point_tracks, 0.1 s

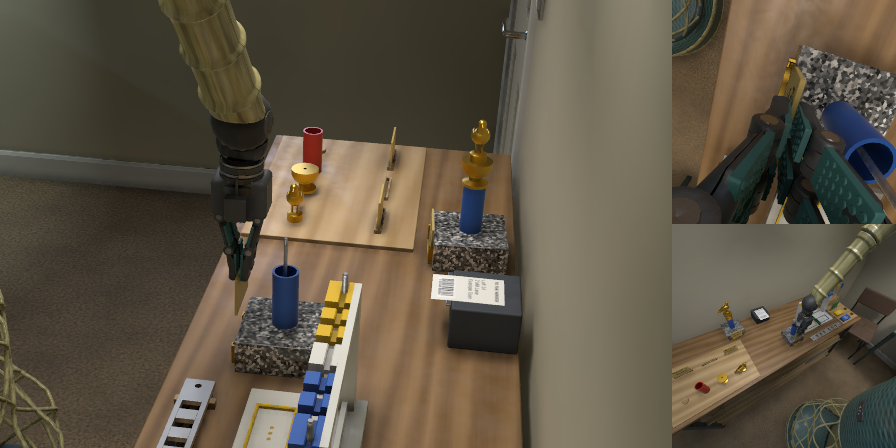R -140 58 1570, -4 88 47, 99 10 -9, 3. Camera 940, 4 -88 -47
0: (240.9, 189.8, 1.514)
1: (233.1, 261.2, 1.571)
2: (248.4, 262.8, 1.569)

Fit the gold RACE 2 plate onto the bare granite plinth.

0: (239.9, 197.3, 1.517)
1: (233.2, 268.5, 1.574)
2: (246.6, 269.9, 1.573)
